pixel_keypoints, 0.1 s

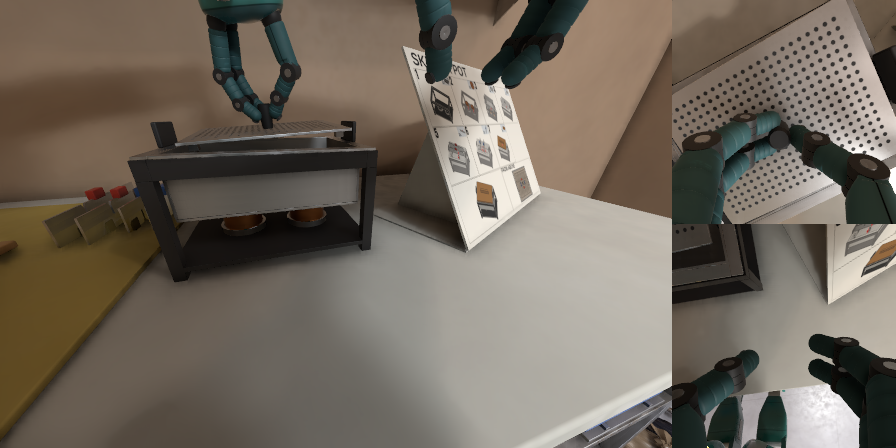R 107 -125 171, -4 80 60, 98 -8 17, 40, tips 0 -29 145, 12 28 147, -12 28 147. L -94 -158 303, 6 76 64, 97 10 -21, 6, tips 0 11 145, 12 -11 147, -12 -12 146. Base. Camera 176, 0 -90 -43

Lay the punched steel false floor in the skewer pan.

R748048495605251499669256495t500500500i500500500m500500500 L403140506436329493423328489t500481490i500517493m500514494 B500500500
